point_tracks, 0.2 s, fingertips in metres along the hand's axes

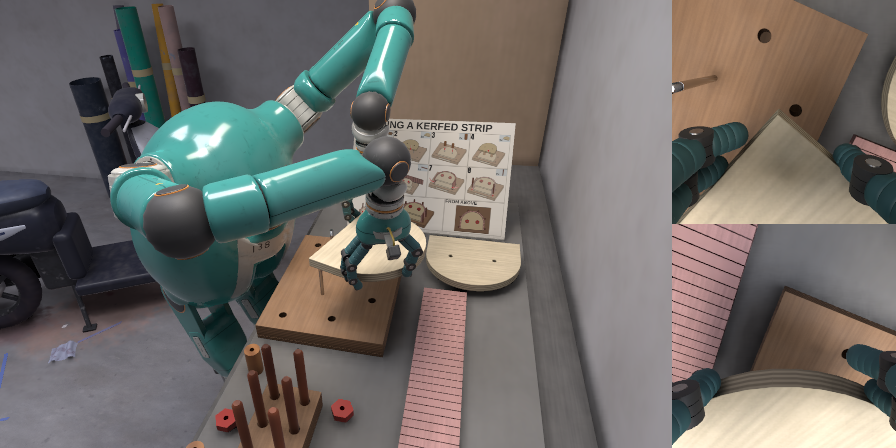R 81 89 852, 3 77 63, -98 14 -12, 81, tips 0 -47 146, 12 45 147, -12 57 147. L 77 -21 1031, 5 81 59, 99 -9 4, 57, tips 0 38 146, 12 -29 146, -12 -42 147. Base. Camera 739, -6 -84 -53
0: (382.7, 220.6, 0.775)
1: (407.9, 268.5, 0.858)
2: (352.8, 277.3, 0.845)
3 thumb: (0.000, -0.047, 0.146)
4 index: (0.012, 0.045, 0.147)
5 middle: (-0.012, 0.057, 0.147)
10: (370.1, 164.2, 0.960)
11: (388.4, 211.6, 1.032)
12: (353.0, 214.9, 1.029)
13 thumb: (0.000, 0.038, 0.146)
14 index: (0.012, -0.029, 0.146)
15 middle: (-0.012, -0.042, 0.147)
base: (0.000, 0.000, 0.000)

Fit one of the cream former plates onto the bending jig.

0: (378.6, 221.2, 0.773)
1: (398.2, 267.8, 0.859)
2: (352.8, 278.7, 0.841)
3 thumb: (0.000, -0.043, 0.146)
5 middle: (-0.012, 0.049, 0.147)
10: (357.8, 167.1, 0.945)
11: (373.7, 215.2, 1.017)
12: (345.1, 219.3, 1.010)
13 thumb: (0.000, 0.030, 0.145)
15 middle: (-0.012, -0.031, 0.146)
